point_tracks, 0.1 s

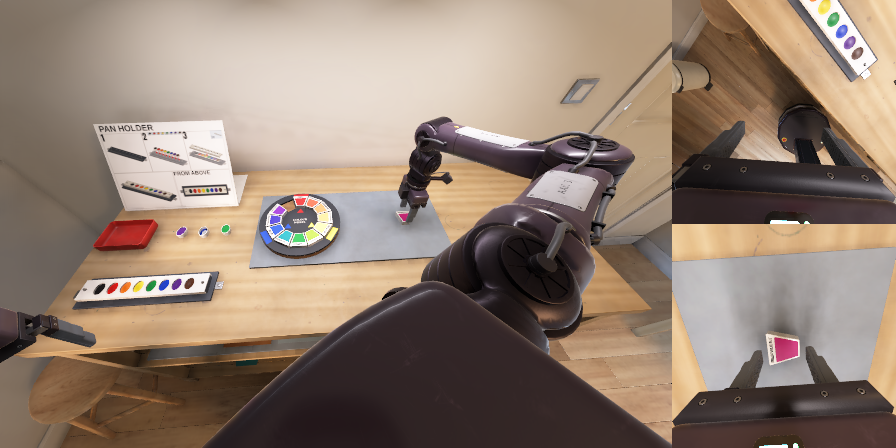R 246 -44 780, -1 64 77, 10 77 -64, 61. L -449 219 336, 0 64 77, 72 -53 44, 110. Base. Head -44 50. Camera 626, 0 -64 -77
0: (415.3, 183.7, 0.688)
1: (402.2, 202.2, 0.806)
2: (409.2, 219.2, 0.755)
10: (-76.4, 353.2, 0.244)
11: (88.6, 335.9, 0.365)
12: (-25.9, 407.7, 0.307)
base: (0.000, 0.000, 0.000)
head: (-0.767, 0.874)

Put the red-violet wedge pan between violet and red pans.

0: (414.5, 186.4, 0.697)
1: (401.9, 204.3, 0.815)
2: (408.4, 221.3, 0.763)
10: (-76.4, 353.1, 0.244)
11: (88.6, 335.9, 0.365)
12: (-25.8, 407.6, 0.308)
head: (-0.765, 0.874)
